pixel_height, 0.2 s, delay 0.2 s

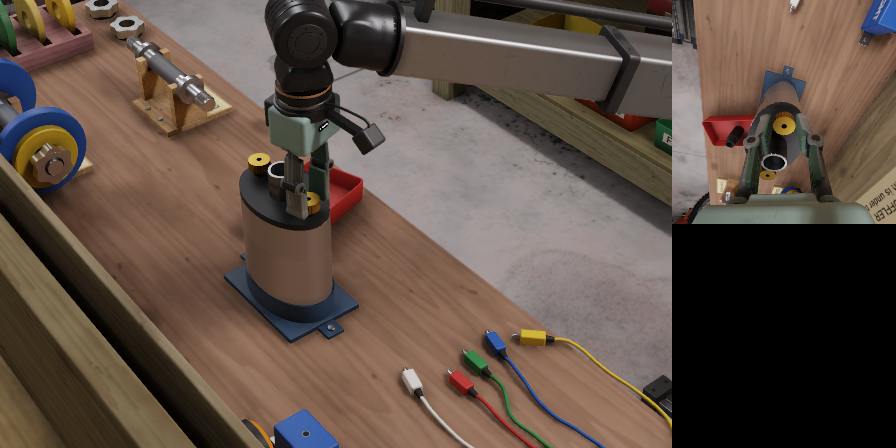R -50 815 1064, 0 100 0, -59 0 -81, 31. Camera 1011, -1 63 78, 100 2 0

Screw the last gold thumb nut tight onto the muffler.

R307195196500374500500
